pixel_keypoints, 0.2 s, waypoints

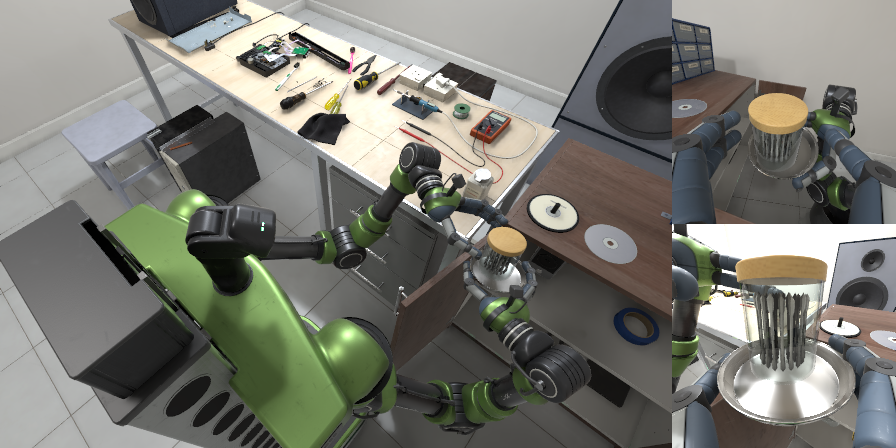R 352 99 794, 19 -68 71, 98 6 -21, 103, tips 0 -61 146, 12 56 148, -12 61 147. L 317 27 764, 74 62 -27, -65 56 -51, 93, tips 0 55 146, 12 -55 147, -12 -55 147. Camera 1583, -4 -59 -80

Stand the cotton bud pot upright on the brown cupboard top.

R666636499632563497685569501t500504501i500500500m500493501 L612477495648551495670507492t500499500i500500499m500500499
